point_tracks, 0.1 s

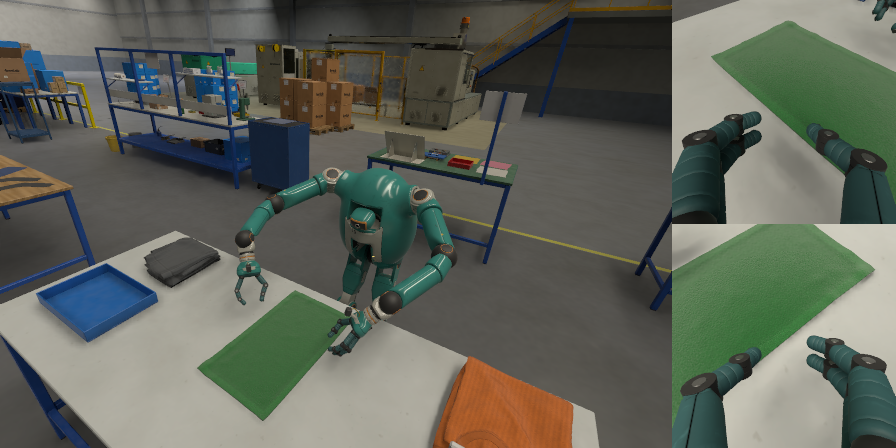R -319 288 1225, 17 98 -14, -94 12 -33, 50, tips 0 -34 145, 12 33 146, -12 33 147. L -10 391 1064, -78 60 18, -14 -45 88, 50, tips 0 34 146, 12 -33 147, -12 -33 147. Base. Camera 909, 5 -89 -45
0: (247.5, 267.1, 1.242)
1: (260.9, 296.6, 1.237)
2: (242.2, 300.1, 1.214)
3: (0.000, -0.034, 0.145)
4: (0.012, 0.033, 0.146)
5: (-0.012, 0.033, 0.147)
10: (360.9, 321.1, 1.042)
11: (330.8, 332.9, 1.094)
12: (333.5, 349.0, 1.033)
13: (0.000, 0.034, 0.146)
14: (0.012, -0.033, 0.147)
15: (-0.012, -0.033, 0.147)
base: (0.000, 0.000, 0.000)

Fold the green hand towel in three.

0: (250.8, 265.3, 1.245)
1: (263.1, 295.0, 1.241)
2: (245.0, 297.9, 1.222)
3: (0.000, -0.033, 0.145)
4: (0.012, 0.032, 0.146)
5: (-0.012, 0.032, 0.147)
10: (360.5, 316.2, 1.051)
11: (331.4, 329.6, 1.102)
12: (334.9, 345.1, 1.044)
13: (0.000, 0.033, 0.146)
14: (0.012, -0.032, 0.147)
15: (-0.012, -0.032, 0.147)
base: (-0.001, 0.000, 0.000)
